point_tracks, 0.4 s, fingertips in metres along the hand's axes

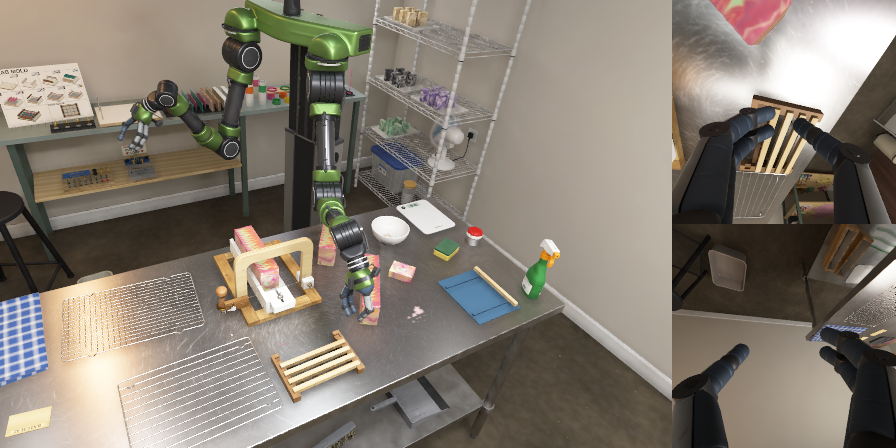R -769 -305 1662, -49 87 3, 74 44 -50, 79, tips 0 -48 146, 12 48 147, -12 48 147. L 57 257 1296, -9 90 43, 67 38 -64, 20, tips 0 19 145, 12 -18 146, -12 -18 147. Base. Camera 1078, 8 -81 -58
0: (142.3, 111.9, 1.658)
1: (120.1, 135.9, 1.687)
2: (133.8, 145.1, 1.637)
3 thumb: (0.000, -0.048, 0.146)
4 index: (0.012, 0.048, 0.147)
5 middle: (-0.012, 0.048, 0.147)
10: (359.4, 277.1, 1.244)
11: (359.6, 315.8, 1.284)
12: (350.0, 308.8, 1.309)
13 thumb: (0.000, 0.019, 0.145)
14 index: (0.012, -0.018, 0.146)
15 middle: (-0.012, -0.018, 0.147)
base: (0.000, 0.000, 0.000)

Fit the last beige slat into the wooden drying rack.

10: (397.0, 262.0, 1.310)
11: (400.2, 297.9, 1.355)
12: (388.2, 294.0, 1.372)
13 thumb: (0.000, 0.018, 0.145)
